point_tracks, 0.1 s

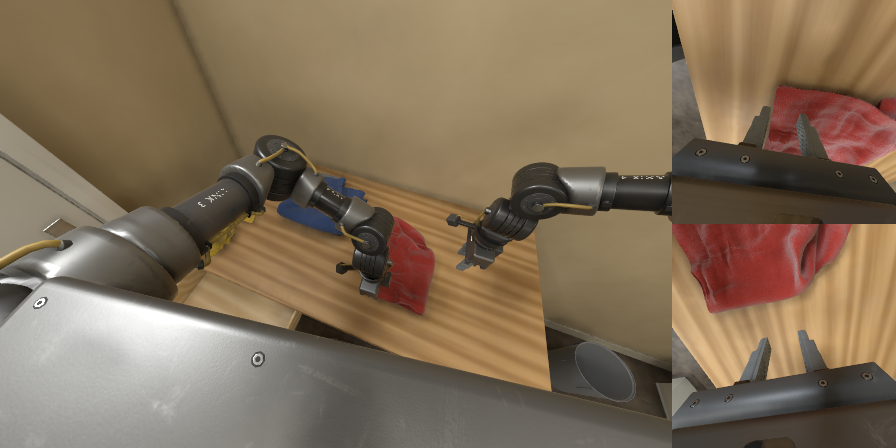R 361 101 641, 1 54 84, 37 -79 49, 39. L 120 192 685, 19 55 81, 36 -81 47, 38. Base. Head 12 56. Camera 1534, 0 -56 -83
0: (484.5, 238.3, 0.539)
1: (460.2, 267.5, 0.626)
2: (462.2, 249.6, 0.655)
10: (372.3, 271.1, 0.587)
11: (376.9, 277.2, 0.698)
12: (371.6, 294.9, 0.671)
base: (0.000, 0.000, 0.000)
head: (0.209, 0.979)

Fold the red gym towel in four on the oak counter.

0: (493.6, 246.2, 0.524)
1: (467.4, 274.1, 0.613)
2: (469.3, 255.3, 0.641)
10: (371.5, 271.9, 0.592)
11: (376.2, 277.8, 0.703)
12: (370.9, 295.5, 0.676)
base: (0.000, 0.000, -0.001)
head: (0.211, 0.976)
